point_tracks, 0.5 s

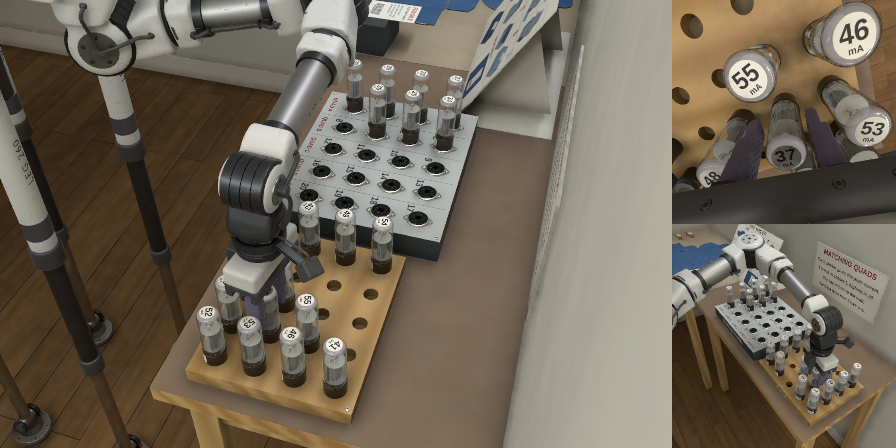R -93 115 1014, 2 72 69, -44 62 -64, 42. Base. Camera 861, -1 -72 -69
0: (259.4, 244.9, 0.932)
1: (278.4, 291.0, 1.034)
2: (255.8, 322.5, 0.994)
base: (0.000, 0.000, 0.000)

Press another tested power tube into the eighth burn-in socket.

0: (258.7, 241.1, 0.927)
1: (274.3, 293.1, 1.023)
2: (259.1, 314.1, 0.996)
